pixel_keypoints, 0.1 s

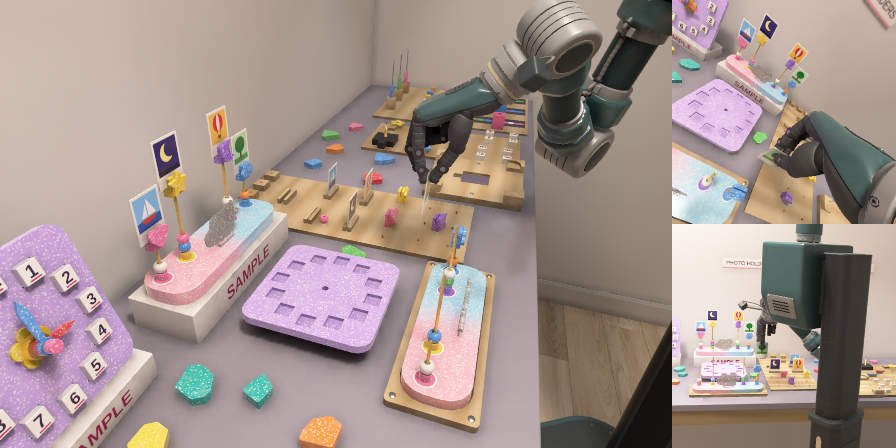R 131 -72 635, -10 84 53, -93 -27 24, 0, tips 15 40 125, 24 52 126, 7 52 126, -10 43 56, -22 42 51. Base. Camera 1255, 1 -85 -52

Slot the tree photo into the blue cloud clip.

R636299463621433467606428467t501509497i499495498m499495498r500500500l501499501 B500500500
